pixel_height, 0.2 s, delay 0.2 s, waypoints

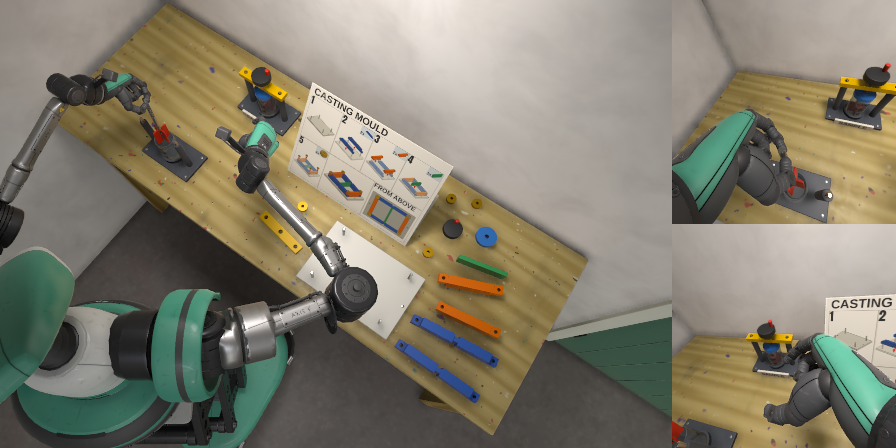R -227 1036 600, -55 70 46, 63 0 77, 42, tips 15 7 124, 15 86 126, 6 43 74, -10 41 66, -22 39 60. L -491 1055 692, 46 88 -13, 1 -16 -99, 0, tips 18 -35 107, 19 -55 108, 6 -45 63, -10 -43 56, -22 -42 51. Base. Camera 1282, 0 95 33, 100 0 0

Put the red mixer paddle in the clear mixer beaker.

R244131246500500500501t500500500i500501500m500500499r500500500l500500500 L147113225523500499499t501495498i501505497m500500500r500500500l501500500 B500500500
